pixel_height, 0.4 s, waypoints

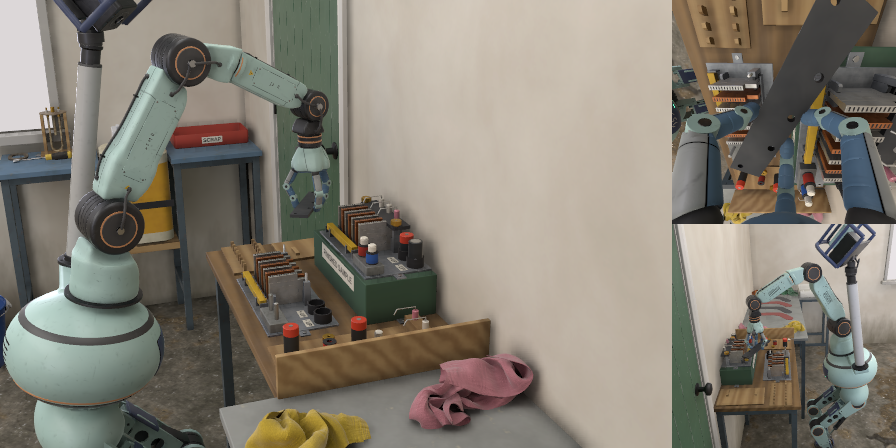R -69 588 1853, 0 100 1, 98 0 -19, 47, tips 0 -38 147, 22 17 145, -22 17 145. Base. Camera 782, 0 33 94, 100 1 0

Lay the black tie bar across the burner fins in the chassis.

R309231144500449500485t500517496i495490497m504488497
